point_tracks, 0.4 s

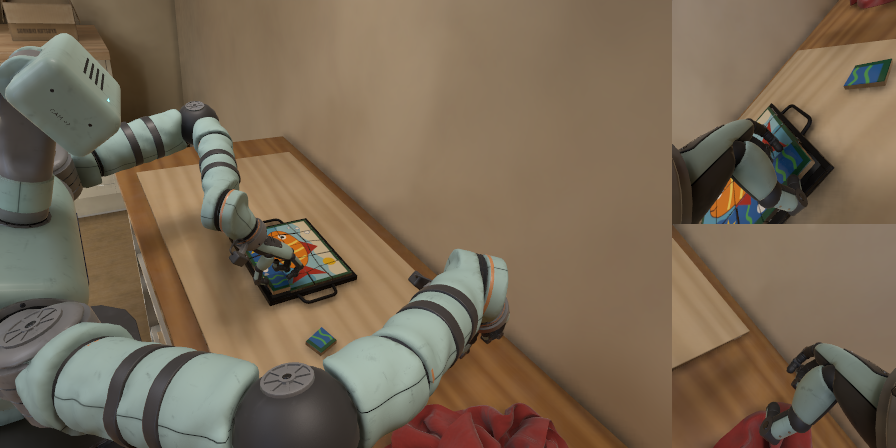R 215 188 678, -10 83 55, 81 -25 53, 29, tips 13 11 91, 13 68 91, 5 37 62. L -117 117 889, -10 85 52, -89 15 -42, 23, tips 14 -14 91, 14 -62 91, 6 -38 53. Base. Camera 627, 10 -84 -54
0: (498.8, 286.3, 0.613)
1: (464.9, 351.8, 0.665)
2: (485.6, 339.0, 0.691)
3: (0.013, 0.011, 0.091)
4: (0.013, 0.068, 0.091)
5: (0.005, 0.037, 0.062)
10: (278.8, 231.1, 0.827)
11: (266.5, 283.5, 0.880)
12: (287.0, 279.0, 0.899)
13: (0.014, -0.014, 0.091)
14: (0.014, -0.062, 0.091)
15: (0.006, -0.038, 0.053)
base: (0.000, 0.000, 0.000)

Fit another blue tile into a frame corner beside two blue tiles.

0: (498.8, 286.3, 0.612)
1: (464.8, 352.0, 0.665)
2: (485.7, 339.0, 0.691)
3: (0.013, 0.010, 0.091)
4: (0.013, 0.069, 0.091)
10: (278.7, 234.7, 0.831)
11: (270.1, 285.8, 0.887)
12: (283.3, 282.9, 0.899)
13: (0.013, -0.020, 0.090)
14: (0.015, -0.055, 0.089)
